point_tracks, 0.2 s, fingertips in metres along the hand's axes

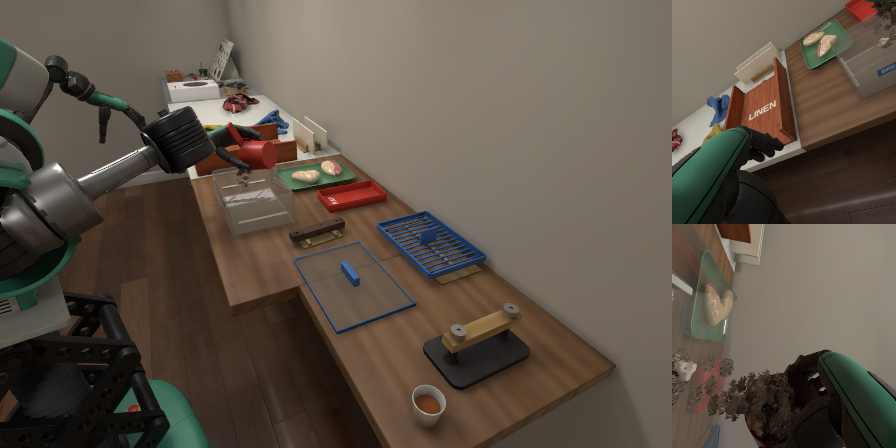R -231 -189 1018, 90 44 6, 32 -73 60, 72, tips 16 4 125, 21 91 125, 4 91 125, -13 87 122, -27 88 109. L -638 -266 1100, 0 85 53, -76 34 -55, 96, tips 15 12 123, 21 -106 124, 4 -106 125, -13 -107 122, -28 -104 102. Base. Camera 560, 0 -85 -53
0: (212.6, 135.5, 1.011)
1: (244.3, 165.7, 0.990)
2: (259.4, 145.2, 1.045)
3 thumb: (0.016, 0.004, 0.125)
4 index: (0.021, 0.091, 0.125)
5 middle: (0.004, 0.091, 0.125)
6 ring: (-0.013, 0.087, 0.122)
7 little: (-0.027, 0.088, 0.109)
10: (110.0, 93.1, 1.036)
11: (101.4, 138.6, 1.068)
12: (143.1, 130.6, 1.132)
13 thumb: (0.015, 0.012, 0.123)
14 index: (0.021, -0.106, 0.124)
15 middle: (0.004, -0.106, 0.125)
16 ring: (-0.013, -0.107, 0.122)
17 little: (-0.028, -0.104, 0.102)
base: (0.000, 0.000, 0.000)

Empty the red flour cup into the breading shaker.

0: (209.5, 141.8, 1.024)
1: (244.4, 162.8, 0.995)
2: (255.4, 147.2, 1.047)
3 thumb: (0.016, 0.027, 0.123)
4 index: (0.021, 0.079, 0.125)
5 middle: (0.004, 0.085, 0.125)
6 ring: (-0.012, 0.085, 0.122)
10: (109.9, 93.0, 1.036)
11: (101.3, 138.5, 1.067)
12: (143.1, 130.5, 1.132)
